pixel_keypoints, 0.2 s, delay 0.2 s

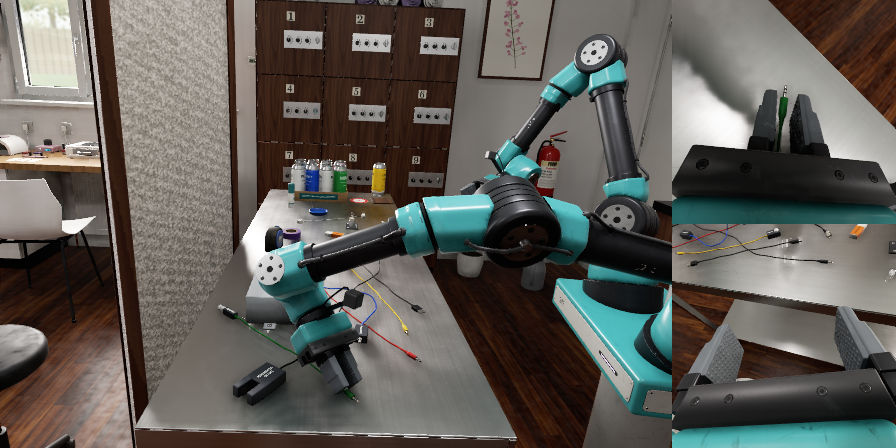R 425 -79 1375, -87 44 -23, -38 -30 88, 94. L 15 252 728, 46 79 -40, -79 15 -60, 17. Camera 479, 4 -95 -30

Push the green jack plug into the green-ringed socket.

L476635500503736508513729494
